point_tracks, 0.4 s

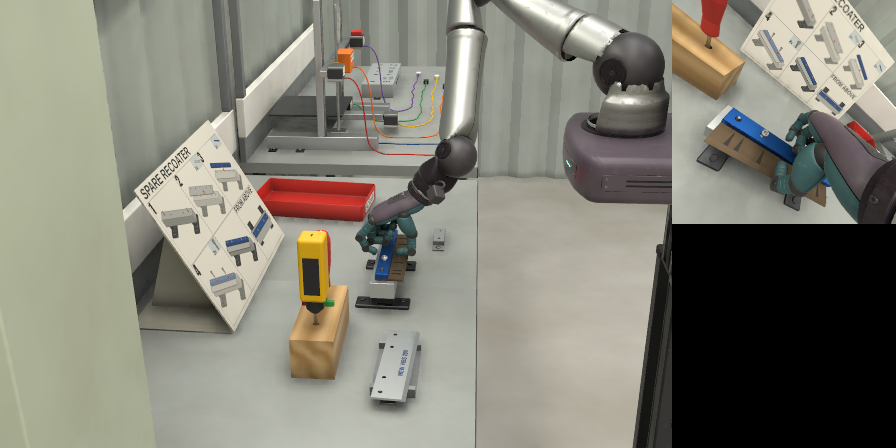R 96 63 1615, -3 91 40, -99 -9 13, 20, tips 16 22 105, 17 72 108, 6 44 74, -10 40 66, -21 39 59. Base. Camera 752, -3 -92 -39
0: (388.9, 197.5, 1.567)
1: (396.1, 256.9, 1.612)
2: (375.1, 254.9, 1.618)
3: (0.016, 0.022, 0.105)
4: (0.017, 0.072, 0.108)
5: (0.006, 0.044, 0.074)
6: (-0.010, 0.040, 0.066)
7: (-0.021, 0.039, 0.059)
base: (0.000, 0.000, 0.000)

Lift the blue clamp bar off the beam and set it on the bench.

0: (389.0, 199.3, 1.568)
1: (395.4, 258.5, 1.614)
2: (375.9, 256.6, 1.619)
3: (0.017, 0.028, 0.106)
4: (0.017, 0.067, 0.108)
